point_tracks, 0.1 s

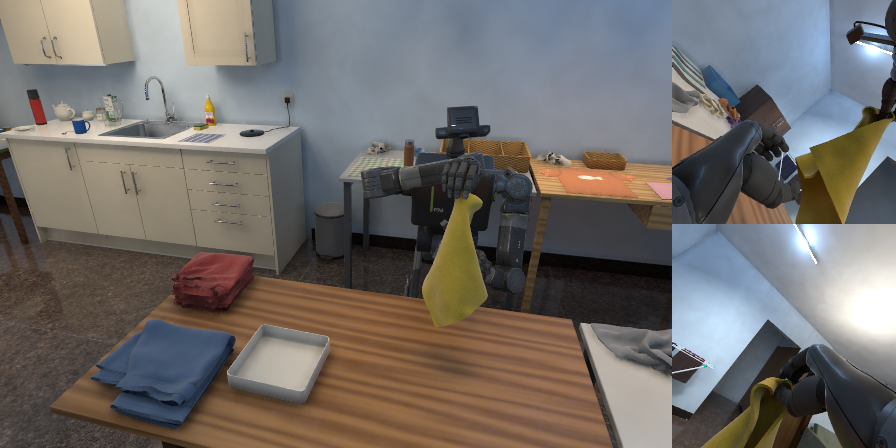R 293 -61 1025, -35 79 -50, -22 -59 -78, 0, tips 17 45 121, 22 60 125, 4 57 124, -12 54 122, -27 57 109. L 364 116 1233, -44 22 -87, -88 9 47, 44, tips 15 -17 124, 21 -76 125, 4 -77 125, -12 -77 122, -27 -79 110. Base. Camera 843, -2 -91 -42
0: (471.8, 159.2, 1.086)
1: (461.8, 199.3, 1.033)
2: (461.8, 193.8, 1.018)
3: (0.017, 0.045, 0.121)
4: (0.022, 0.060, 0.125)
5: (0.004, 0.057, 0.124)
6: (-0.012, 0.054, 0.122)
7: (-0.027, 0.057, 0.109)
10: (473.2, 252.6, 1.338)
11: (454.3, 265.0, 1.248)
12: (477.8, 264.1, 1.218)
13: (0.015, -0.017, 0.124)
14: (0.021, -0.076, 0.125)
15: (0.004, -0.077, 0.125)
16: (-0.012, -0.077, 0.122)
17: (-0.027, -0.079, 0.110)
base: (0.000, 0.000, 0.000)

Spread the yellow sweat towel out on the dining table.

0: (471.9, 159.2, 1.086)
1: (461.8, 199.2, 1.033)
2: (461.8, 193.7, 1.018)
3: (0.018, 0.060, 0.115)
4: (0.021, 0.046, 0.120)
5: (0.004, 0.054, 0.122)
6: (-0.012, 0.055, 0.122)
